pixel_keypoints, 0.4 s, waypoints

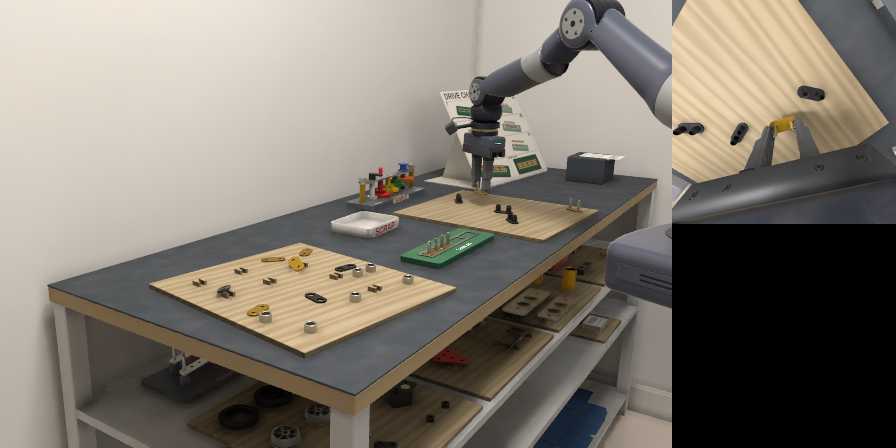R 356 -98 1651, -1 97 26, -39 -24 89, 31. Base. Camera 381, 1 -97 -25

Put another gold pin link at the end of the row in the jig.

R645369410636450419635447405 B500500500
